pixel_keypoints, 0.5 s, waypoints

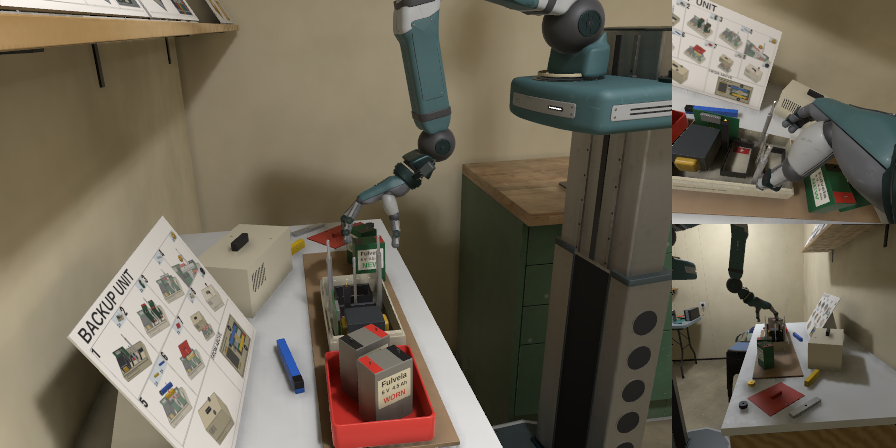R 73 31 1115, -9 100 0, -97 -9 21, 84, tips 15 -3 124, 21 96 125, 4 96 125. Camera 587, -5 -94 -35

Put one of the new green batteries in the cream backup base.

R546415633543494613512479645t500500500i500500500
